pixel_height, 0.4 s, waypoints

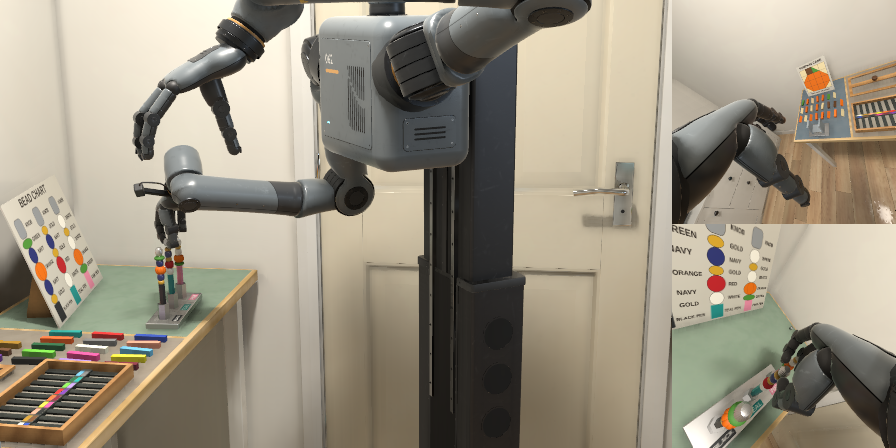R -369 487 1863, -4 100 5, -34 -7 94, 11, tips 17 27 108, 26 65 109, 6 44 73, -13 40 66. L -193 170 1154, -6 100 -1, 92 6 38, 96, tips 17 13 122, 29 -106 123, 6 -107 125, -18 -107 121. Base. Camera 639, -1 23 97, 100 2 0

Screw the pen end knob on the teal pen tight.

R166244154500394500499t500499500i499500499m500500501r500500501 L189144471500500500500 B500500500
